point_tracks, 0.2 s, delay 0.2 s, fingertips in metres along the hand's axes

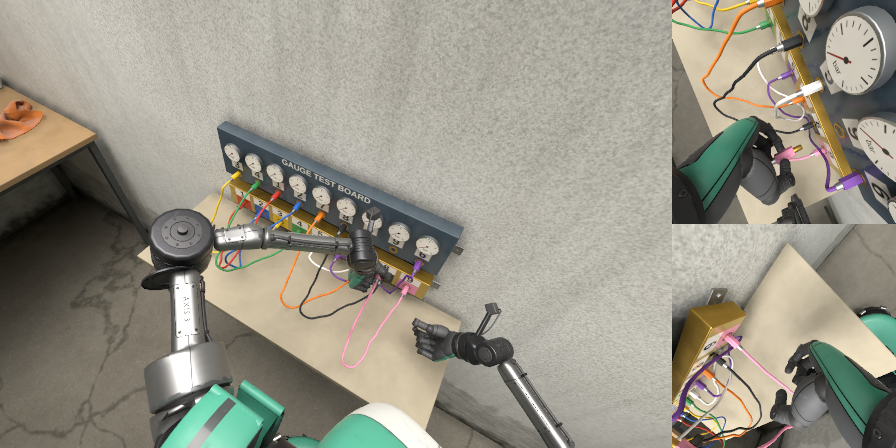R 196 267 885, -86 -27 44, 21 59 78, 15, tips 17 26 106, 17 68 108, 7 44 74, -10 40 65, -22 40 59. L 119 142 872, 69 47 55, 67 -13 -73, 2, tips 18 -35 106, 19 -59 106, 6 -46 62, -10 -43 56, -22 -42 51. Base. Camera 967, 8 -63 -77
0: (456.3, 344.2, 0.833)
1: (409.6, 322.4, 0.871)
2: (410.1, 327.1, 0.898)
3 thumb: (0.017, 0.026, 0.106)
4 index: (0.017, 0.068, 0.108)
5 middle: (0.007, 0.044, 0.074)
6 ring: (-0.010, 0.040, 0.065)
7 little: (-0.022, 0.040, 0.059)
10: (350.2, 258.9, 0.806)
11: (384.3, 278.0, 0.864)
12: (377.7, 278.1, 0.880)
13 thumb: (0.018, -0.035, 0.106)
14 index: (0.019, -0.059, 0.106)
15 middle: (0.006, -0.046, 0.062)
16 ring: (-0.010, -0.043, 0.056)
17 little: (-0.022, -0.042, 0.051)
base: (0.000, 0.000, 0.000)

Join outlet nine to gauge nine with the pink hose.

0: (480.7, 340.9, 0.748)
1: (424.4, 338.2, 0.787)
2: (427.8, 338.4, 0.817)
7 little: (-0.021, 0.039, 0.059)
10: (349.8, 258.8, 0.806)
11: (383.7, 277.8, 0.865)
12: (377.7, 277.9, 0.879)
13 thumb: (0.021, -0.044, 0.102)
14 index: (0.021, -0.049, 0.100)
16 ring: (-0.011, -0.044, 0.056)
17 little: (-0.021, -0.042, 0.051)
